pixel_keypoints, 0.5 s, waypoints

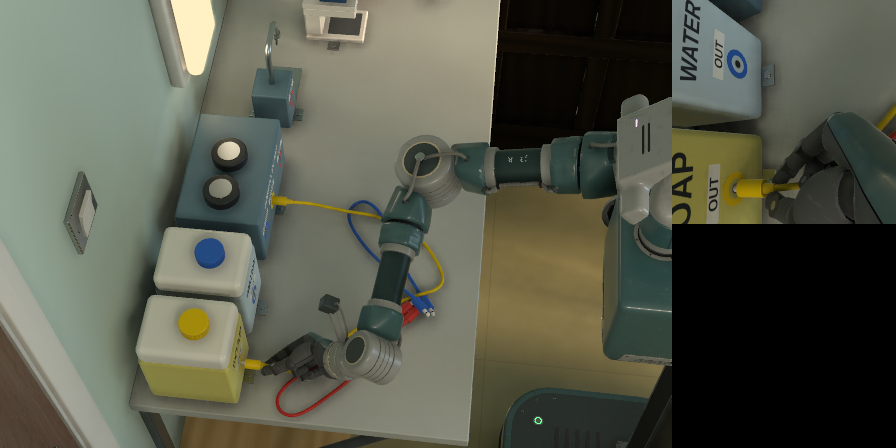R -110 238 1858, -88 40 25, 13 -31 94, 0, tips 15 37 124, 17 56 124, 6 43 73, -10 40 66, -21 40 59. Base. Camera 1736, -4 -53 -85

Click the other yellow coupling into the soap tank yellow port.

R485665496421709496423701496t502523491i504478491m500500496r500500496l501500497 B500500500
